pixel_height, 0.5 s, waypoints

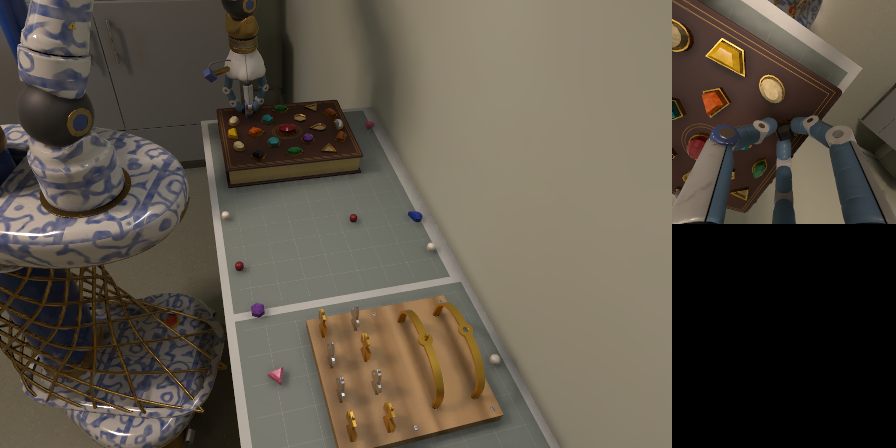R -161 642 990, 0 100 1, -24 0 97, 19, tips 0 -18 147, 15 8 147, -15 8 146. Base. Camera 711, 5 72 70, 100 -7 0

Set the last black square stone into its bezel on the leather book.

R247106072500499500507t500496500i503502501m496502500 B500500500
